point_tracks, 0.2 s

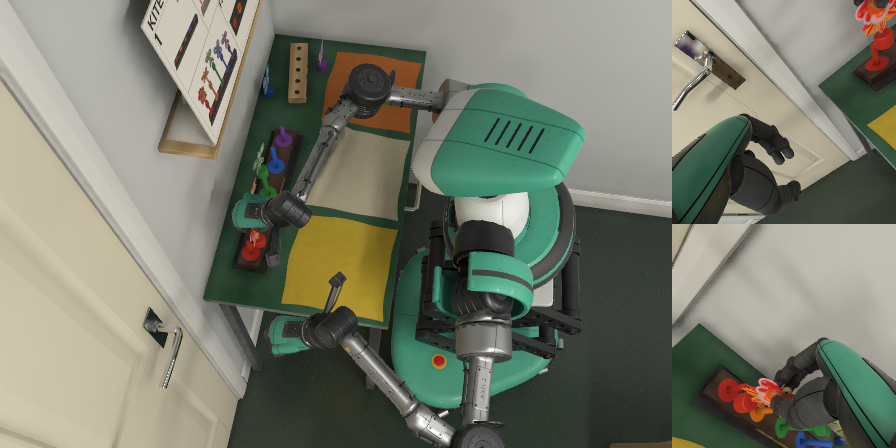R -187 7 1503, 3 21 98, -98 -19 7, 3, tips 15 36 124, 24 54 126, 6 55 125, -10 42 58, -22 41 52. L -94 244 1401, 2 45 89, 98 17 -10, 26, tips 15 -26 124, 24 -67 126, 7 -67 125, -10 -41 66, -21 -39 60. Base. Camera 2293, -2 -45 -89
0: (244.2, 214.4, 1.386)
1: (257.8, 227.2, 1.502)
2: (247.8, 225.2, 1.504)
3: (0.015, 0.036, 0.124)
4: (0.024, 0.054, 0.126)
5: (0.006, 0.055, 0.125)
6: (-0.010, 0.042, 0.058)
7: (-0.022, 0.041, 0.052)
10: (285.6, 320.5, 1.294)
11: (301.1, 340.6, 1.398)
12: (279.7, 336.5, 1.403)
13: (0.015, -0.026, 0.124)
14: (0.024, -0.067, 0.126)
15: (0.007, -0.067, 0.125)
16: (-0.010, -0.041, 0.066)
17: (-0.021, -0.039, 0.060)
base: (0.000, 0.000, 0.000)

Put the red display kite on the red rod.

0: (233.4, 212.4, 1.393)
1: (246.6, 225.3, 1.509)
2: (238.1, 223.6, 1.511)
3: (0.015, 0.043, 0.122)
4: (0.023, 0.050, 0.124)
5: (0.006, 0.051, 0.123)
6: (-0.010, 0.042, 0.057)
7: (-0.021, 0.041, 0.052)
10: (285.5, 320.4, 1.294)
11: (301.0, 340.4, 1.398)
12: (279.7, 336.3, 1.403)
13: (0.015, -0.025, 0.124)
